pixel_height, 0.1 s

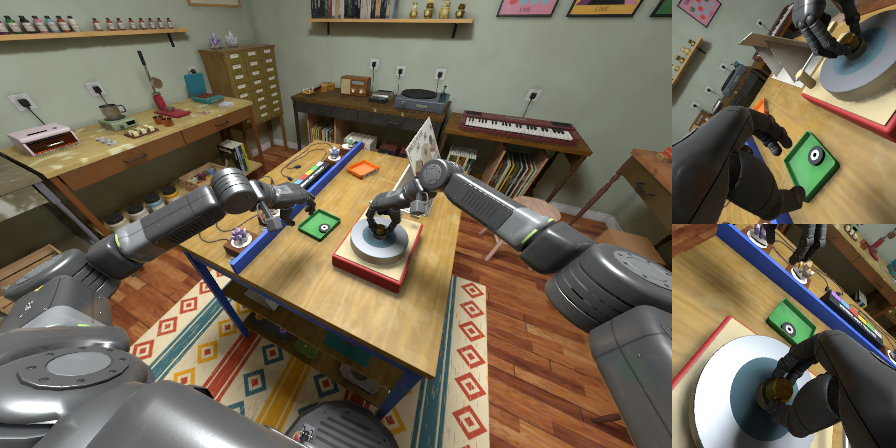R 131 449 469, 0 100 1, -87 0 49, 21, tips 15 29 123, 24 65 126, 5 65 125, -10 42 56, -22 41 52. L -101 416 483, 6 95 31, -75 25 -61, 44, tips 15 -17 124, 23 -77 125, 6 -76 125, -10 -40 66, -21 -39 60. Base. Camera 579, 0 68 73, 100 0 0

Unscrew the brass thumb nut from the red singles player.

R380227129499472500486t500503500i500498499m500498500r500500500l500500500 L299215163500500500501t500501500i500500500m500500500r500500500l500500500 B500500500
